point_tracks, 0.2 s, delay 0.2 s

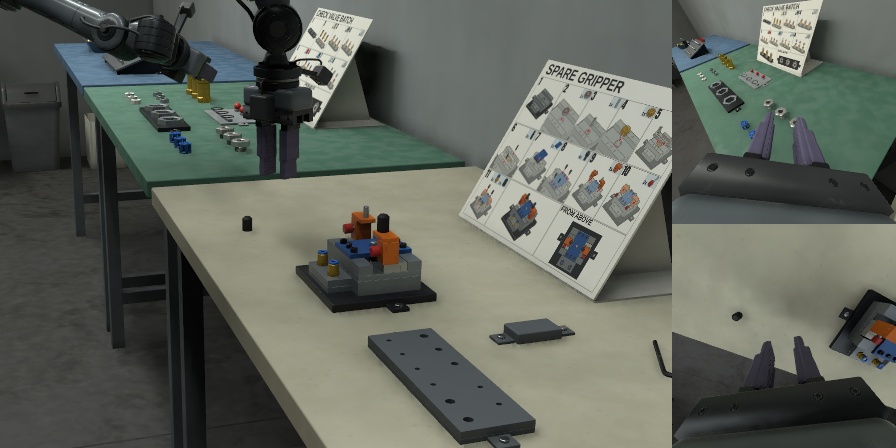R -87 -83 1456, -1 96 28, 81 18 -56, 29. L -271 -311 1982, 29 12 95, 84 44 -32, 29. Base. Camera 455, 2 -96 -28
0: (276.6, 87.1, 1.422)
1: (264.4, 164.9, 1.470)
2: (289.8, 169.7, 1.442)
10: (175.4, 53.1, 1.868)
11: (211.6, 74.9, 1.974)
12: (192.5, 65.5, 1.989)
base: (0.000, 0.000, 0.000)

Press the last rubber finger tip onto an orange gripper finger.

0: (249.6, 109.5, 1.496)
1: (237.1, 183.5, 1.540)
2: (264.0, 187.2, 1.519)
10: (175.4, 53.1, 1.868)
11: (211.6, 74.8, 1.974)
12: (192.5, 65.5, 1.989)
